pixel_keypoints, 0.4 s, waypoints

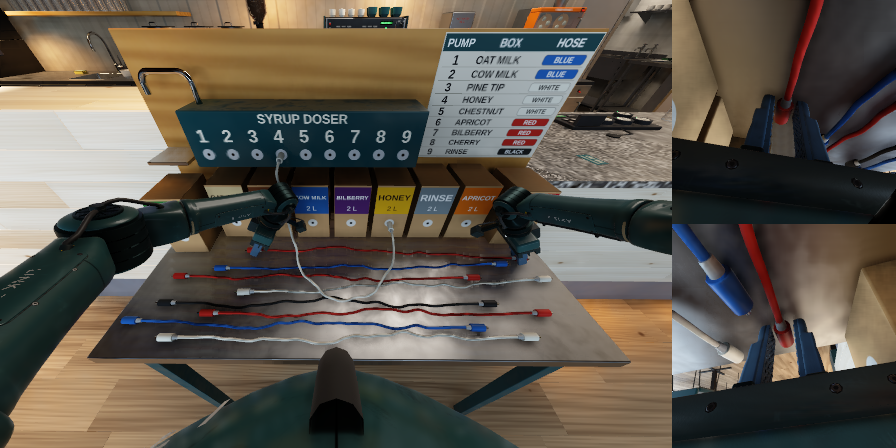R 515 92 632, 50 67 54, 5 -65 76, 21. L -233 71 656, -50 63 59, -4 66 -75, 20. Base. Head 0 41. Camera 1302, 0 -75 -66

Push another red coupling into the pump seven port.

R677505500682551512678543489 L433496501419540512421531491 B500500500
